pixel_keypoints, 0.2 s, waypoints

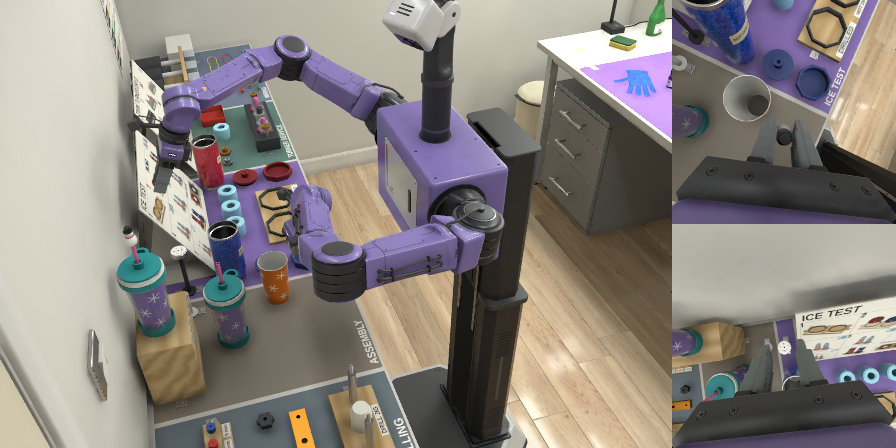R -420 -98 1582, -36 80 48, -27 -58 77, 34. L -89 56 1640, -16 49 86, 86 -36 36, 24. Base. Camera 2019, -6 -79 -62

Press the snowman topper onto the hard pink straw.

R336373500 L452493469447529466441535470 B500500500
